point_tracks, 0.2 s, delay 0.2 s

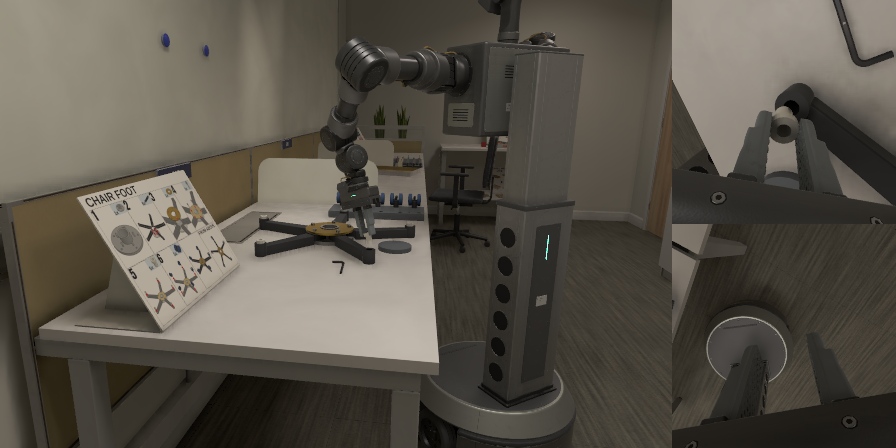R 609 -397 2046, 0 97 24, 84 -13 52, 38. L 88 21 1348, 22 98 2, -69 14 71, 22. Base. Camera 429, 0 -97 -24
0: (479.6, 101.3, 2.017)
1: (472.8, 130.4, 2.031)
2: (482.2, 130.0, 2.061)
10: (357.2, 188.8, 1.345)
11: (360.9, 231.4, 1.363)
12: (371.8, 229.6, 1.334)
base: (0.000, 0.000, 0.000)

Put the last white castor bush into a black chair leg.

0: (479.5, 101.3, 2.017)
1: (472.7, 130.4, 2.031)
2: (482.1, 130.0, 2.061)
10: (357.6, 195.0, 1.350)
11: (363.7, 236.9, 1.360)
12: (368.9, 236.2, 1.345)
